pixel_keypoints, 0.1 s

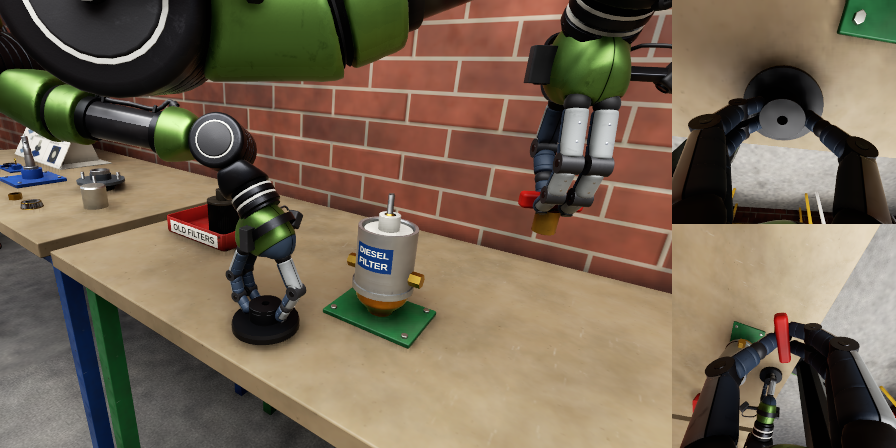R 211 -27 374, -5 94 34, -12 33 -94, 8, tips 0 -14 144, 12 11 146, -12 11 146. L -101 120 558, -5 94 34, 85 22 -48, 38, tips 0 27 144, 12 -27 146, -12 -27 146. Camera 343, 5 -94 -34

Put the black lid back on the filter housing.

R746259500710453491717461510t500523489i500476487m500476487 L430459473443587481420574469t500474490i500521493m500522493
